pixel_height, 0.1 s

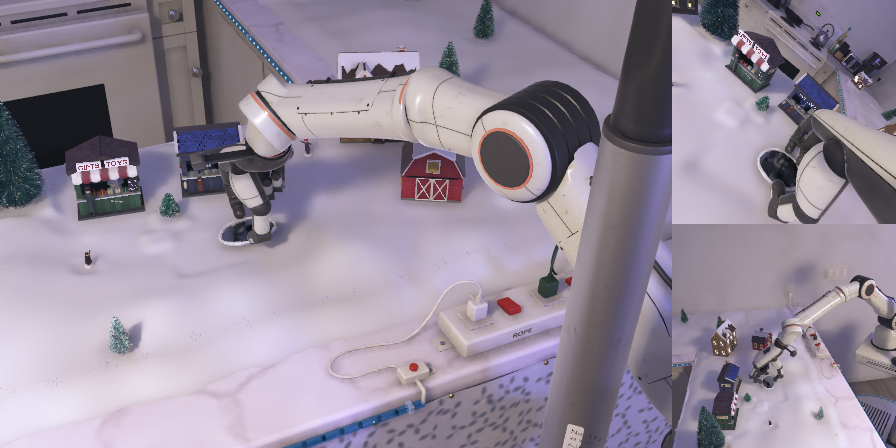R -142 809 1120, 3 100 -5, -39 6 92, 33, tips 22 29 161, 23 103 160, 9 63 97, -14 59 87, -30 57 78. Camera 824, 0 58 81, 100 0 0

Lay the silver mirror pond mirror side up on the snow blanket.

R246222026500500500485t501510498i502491497m500500498r500500499l500500499
